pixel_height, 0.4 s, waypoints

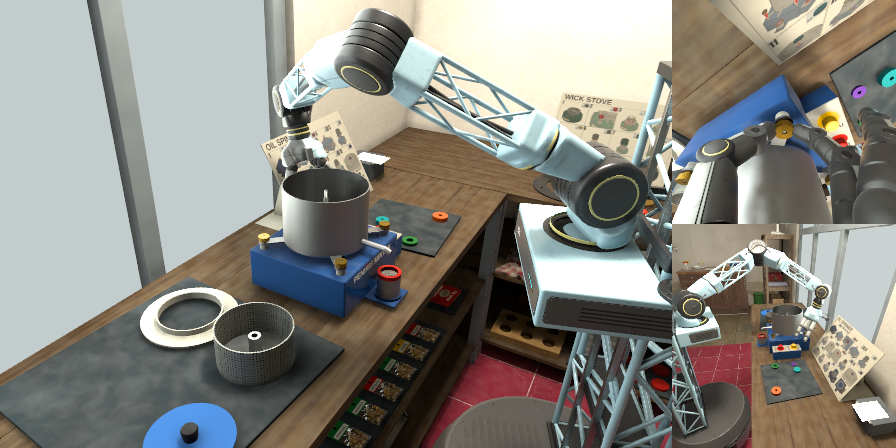R -57 610 1298, 19 96 -19, 91 -10 41, 19, tips 0 -22 175, 30 103 173, 0 21 177, -30 98 174. Base. Camera 755, 1 46 89, 100 -1 0

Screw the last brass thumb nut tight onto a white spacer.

R312201147500507500485t500524489i500495503m500461479r500496502 B500500500
